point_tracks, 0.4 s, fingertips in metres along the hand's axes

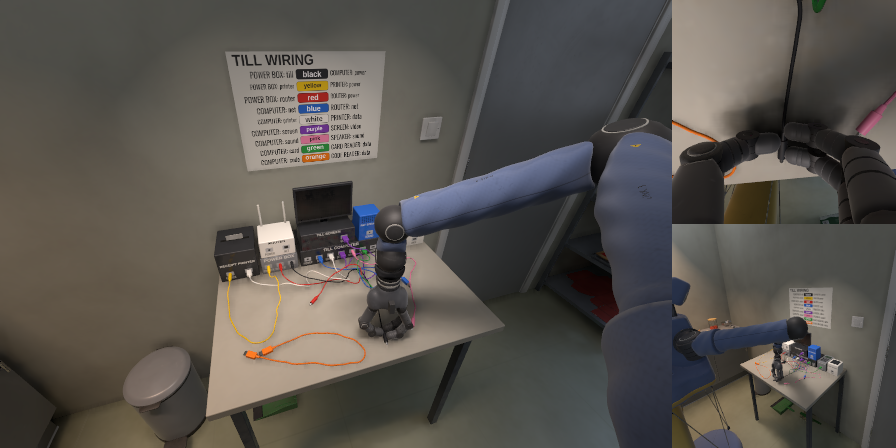R 142 322 790, 2 91 42, 100 -5 7, 4, tips 0 -16 159, 15 9 161, -15 12 160. Base. Head -17 32. Camera 1501, 0 -84 -54
0: (386.0, 300.6, 0.739)
1: (379.4, 333.1, 0.789)
2: (387.4, 332.4, 0.791)
3 thumb: (0.000, -0.016, 0.159)
4 index: (0.015, 0.009, 0.161)
5 middle: (-0.015, 0.012, 0.160)
base: (0.000, 0.000, 0.000)
head: (-0.296, 0.561)

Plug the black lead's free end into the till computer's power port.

0: (385.8, 300.7, 0.740)
1: (379.9, 333.1, 0.790)
2: (386.6, 332.5, 0.791)
3 thumb: (0.000, -0.011, 0.157)
4 index: (0.015, 0.007, 0.159)
5 middle: (-0.015, 0.009, 0.159)
